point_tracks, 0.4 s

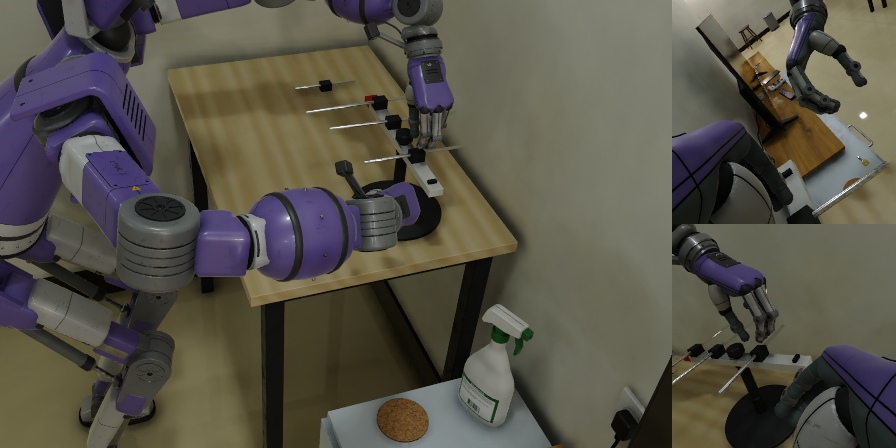R 56 -32 1305, -40 7 92, 87 -28 40, 38, tips 15 21 125, 21 73 126, 4 73 125, -12 74 122. L 144 -150 1409, -5 76 64, -30 -63 72, 19, tips 14 -28 124, 17 -62 124, 6 -62 124, -10 -43 56. Base. Camera 997, 5 -76 -65
0: (405.3, 195.6, 1.195)
1: (354.4, 208.2, 1.293)
2: (385.0, 198.3, 1.316)
3: (0.015, 0.021, 0.125)
4: (0.021, 0.073, 0.126)
5: (0.004, 0.073, 0.125)
6: (-0.012, 0.074, 0.122)
10: (426.7, 75.9, 1.331)
11: (413.8, 130.6, 1.423)
12: (422.2, 143.0, 1.395)
13: (0.014, -0.028, 0.124)
14: (0.017, -0.062, 0.124)
15: (0.006, -0.062, 0.124)
16: (-0.010, -0.043, 0.056)
base: (0.000, 0.000, 0.000)

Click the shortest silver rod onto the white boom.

0: (401.7, 201.0, 1.199)
1: (354.0, 211.3, 1.301)
2: (385.4, 202.9, 1.321)
4: (0.021, 0.074, 0.126)
10: (394.5, 38.4, 1.364)
11: (398.0, 91.0, 1.462)
12: (408.7, 104.9, 1.424)
13: (0.014, -0.023, 0.125)
14: (0.023, -0.070, 0.125)
15: (0.007, -0.069, 0.126)
16: (-0.010, -0.041, 0.064)
